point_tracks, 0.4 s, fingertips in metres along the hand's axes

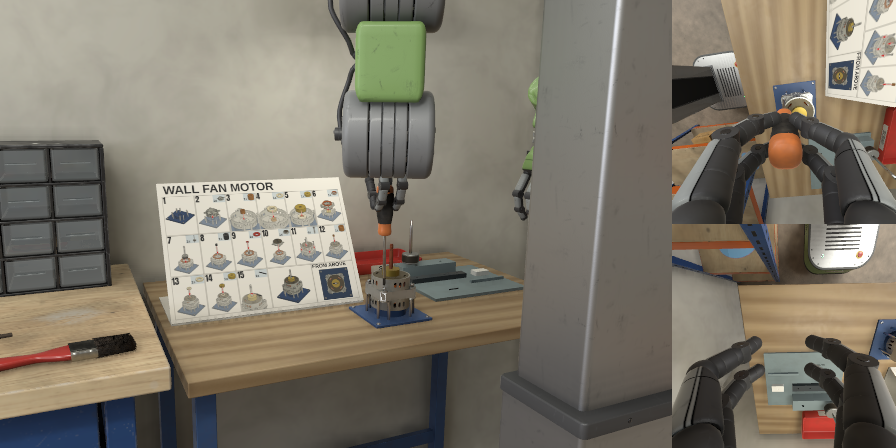R 446 -21 1299, -1 98 19, -91 7 -41, 48, tips 19 -32 146, 18 32 147, -18 32 147, -18 -32 147. L 97 -40 1174, -1 98 18, -27 -18 95, 8, tips 19 13 146, 18 -11 146, -18 -11 146, -18 12 146. Base. Camera 423, 1 -98 -19
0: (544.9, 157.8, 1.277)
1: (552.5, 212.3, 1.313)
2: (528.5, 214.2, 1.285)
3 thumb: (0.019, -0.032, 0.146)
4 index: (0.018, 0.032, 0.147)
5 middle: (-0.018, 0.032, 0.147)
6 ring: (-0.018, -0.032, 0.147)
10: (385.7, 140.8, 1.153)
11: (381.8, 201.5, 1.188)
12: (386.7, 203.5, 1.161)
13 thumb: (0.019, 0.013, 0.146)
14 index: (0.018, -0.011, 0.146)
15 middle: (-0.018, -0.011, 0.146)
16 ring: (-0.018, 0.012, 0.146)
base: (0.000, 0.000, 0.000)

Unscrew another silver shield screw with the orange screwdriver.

0: (545.0, 157.8, 1.276)
1: (552.6, 212.4, 1.312)
2: (528.6, 214.2, 1.285)
5 middle: (-0.018, 0.031, 0.147)
10: (386.4, 140.8, 1.153)
11: (387.3, 201.8, 1.183)
12: (381.9, 203.0, 1.167)
13 thumb: (0.018, 0.003, 0.142)
14 index: (0.019, 0.007, 0.138)
15 middle: (-0.017, 0.006, 0.138)
16 ring: (-0.017, -0.009, 0.136)
